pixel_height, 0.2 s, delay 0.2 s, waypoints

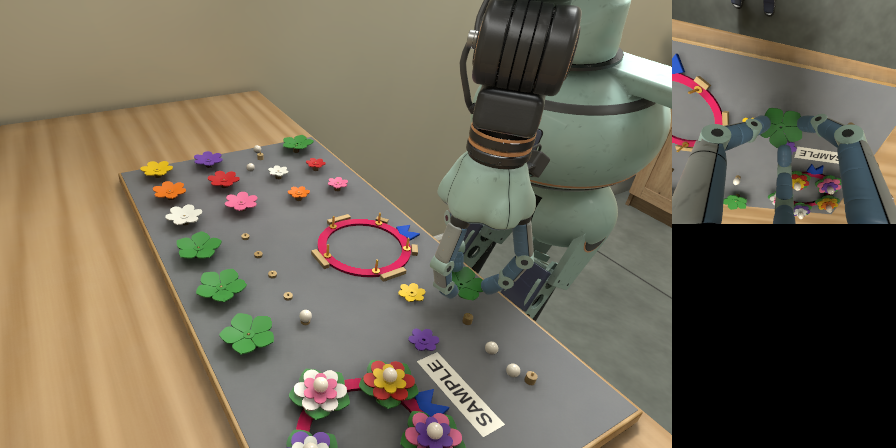R 166 362 441, 0 100 -1, 19 -1 -98, 36, tips 0 -26 147, 22 13 147, -23 14 147. Base. Camera 437, 3 56 83, 100 -5 0

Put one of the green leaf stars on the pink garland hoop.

R419227089501513500485t500503499i496497498m504497498 B499500500
